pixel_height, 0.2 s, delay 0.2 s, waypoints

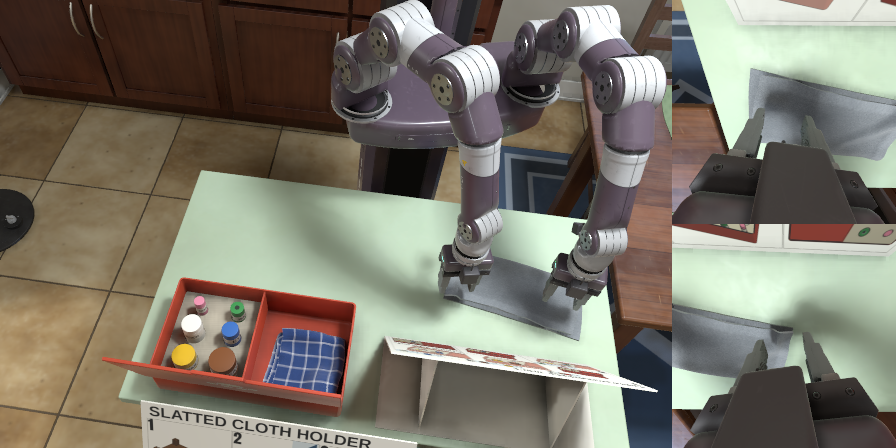R 287 1087 625, 0 100 0, -100 0 -8, 52. L 508 1088 596, 0 100 0, -95 0 32, 53. Base. Camera 1155, 2 81 58, 100 -3 0

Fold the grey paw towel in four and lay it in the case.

R462287077500455500500 L559283076499499501502 B500500500
